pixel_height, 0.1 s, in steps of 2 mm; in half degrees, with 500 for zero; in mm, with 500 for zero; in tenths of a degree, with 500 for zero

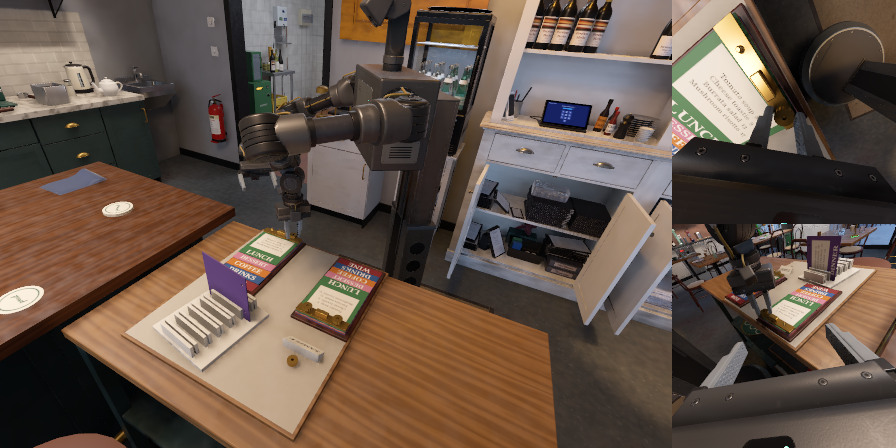R -258 542 1128, 35 36 -86, -92 -4 -39, 110. L -111 634 948, 0 100 0, 94 0 35, 30. Base. Camera 1546, 3 52 85, 100 -6 0

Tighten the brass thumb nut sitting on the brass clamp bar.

R259185502 L292233456500445500500 B500500500
